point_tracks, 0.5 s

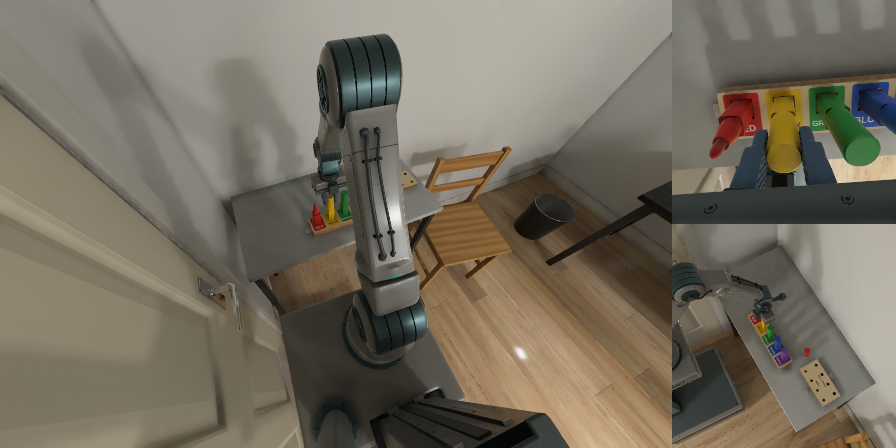R -22 -86 835, 1 58 82, 92 -33 22, 27. Base. Head -19 55. Camera 774, 0 -57 -82
0: (327.9, 174.7, 0.737)
1: (323.0, 201.3, 0.829)
2: (334.9, 197.4, 0.840)
base: (0.000, 0.000, 0.000)
head: (-0.330, 0.966)

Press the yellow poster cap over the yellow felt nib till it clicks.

0: (327.9, 175.5, 0.738)
1: (321.0, 202.6, 0.829)
2: (336.7, 197.5, 0.843)
